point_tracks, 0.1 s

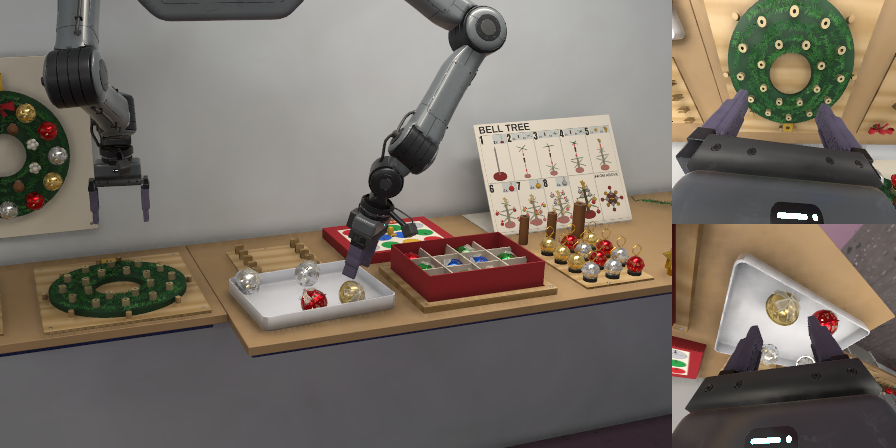R 44 87 1997, -27 87 42, -42 29 -86, 64. L -461 -17 2053, 0 95 32, -98 5 -17, 94. Base. Camera 818, 0 -95 -32
0: (372.9, 214.5, 1.946)
1: (364.1, 258.1, 2.033)
2: (348.1, 271.0, 1.961)
10: (116.3, 160.8, 2.015)
11: (92.9, 216.4, 2.043)
12: (147.2, 213.6, 2.062)
base: (0.000, 0.000, 0.000)

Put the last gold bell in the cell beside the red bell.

0: (369.4, 223.3, 1.956)
1: (361.1, 266.4, 2.043)
2: (345.0, 279.6, 1.971)
10: (116.2, 160.8, 2.015)
11: (92.8, 216.3, 2.043)
12: (147.1, 213.6, 2.063)
